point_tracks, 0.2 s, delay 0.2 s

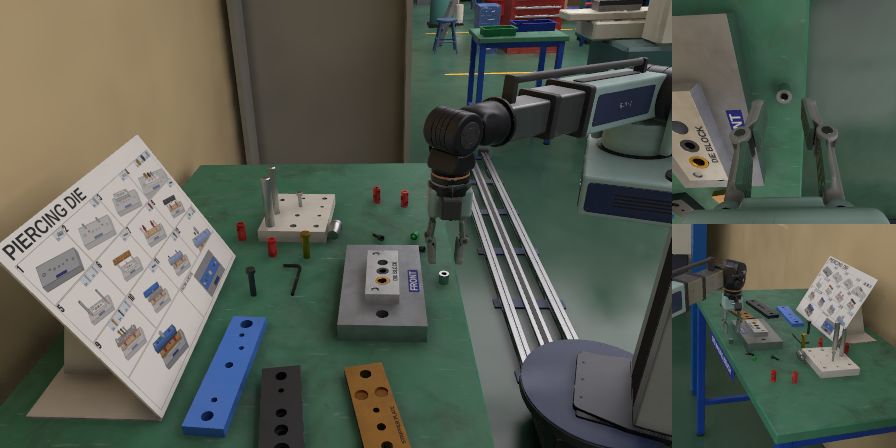R 195 53 948, 4 89 46, 100 0 -9, 34. Base. Camera 556, -4 -89 -46
0: (448.1, 191.5, 0.892)
1: (428.9, 252.7, 0.950)
2: (459.6, 252.9, 0.945)
base: (0.000, 0.000, 0.000)

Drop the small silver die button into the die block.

0: (447.5, 198.1, 0.898)
1: (429.5, 258.6, 0.956)
2: (458.3, 258.7, 0.951)
